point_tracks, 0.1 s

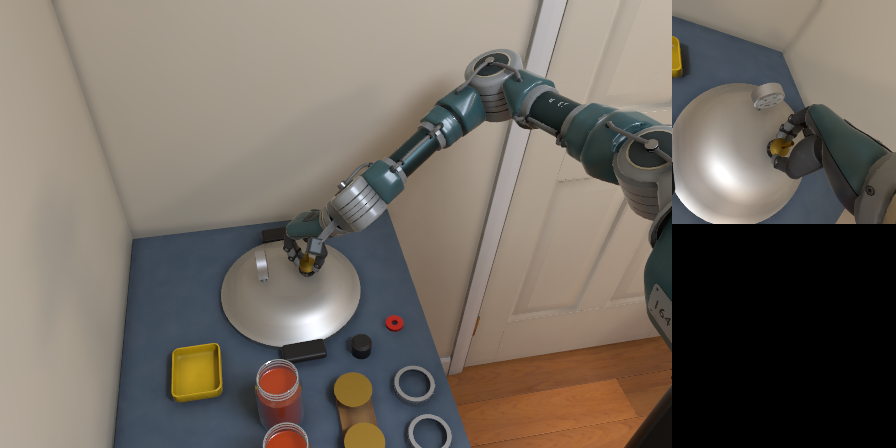R -57 73 1153, 0 71 70, -83 -39 40, 22, tips 15 27 124, 23 64 125, 6 64 125, -9 41 58, -21 40 52. Base. Camera 944, 0 -71 -70
0: (303.2, 216.2, 1.068)
1: (314.4, 265.2, 1.144)
2: (296.9, 256.2, 1.161)
3: (0.015, 0.027, 0.124)
4: (0.023, 0.064, 0.125)
5: (0.006, 0.064, 0.125)
6: (-0.009, 0.041, 0.058)
7: (-0.021, 0.040, 0.052)
base: (0.000, 0.000, 0.000)

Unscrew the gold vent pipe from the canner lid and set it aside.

0: (303.3, 215.6, 1.069)
1: (312.1, 261.1, 1.152)
2: (298.3, 259.2, 1.155)
3: (0.017, 0.044, 0.118)
4: (0.022, 0.055, 0.122)
5: (0.006, 0.056, 0.122)
6: (-0.011, 0.042, 0.056)
